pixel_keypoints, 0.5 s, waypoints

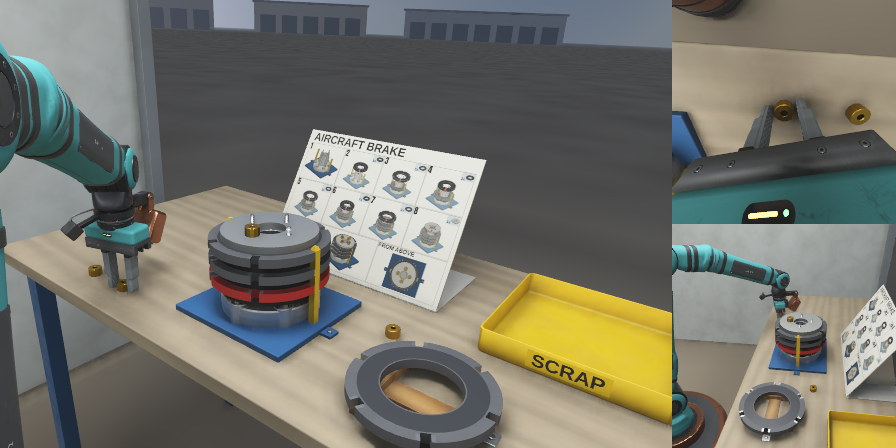R -407 112 987, -3 94 35, -94 -15 31, 34. Camera 482, 4 -94 -35

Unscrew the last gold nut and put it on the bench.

R280406452291508442282496466
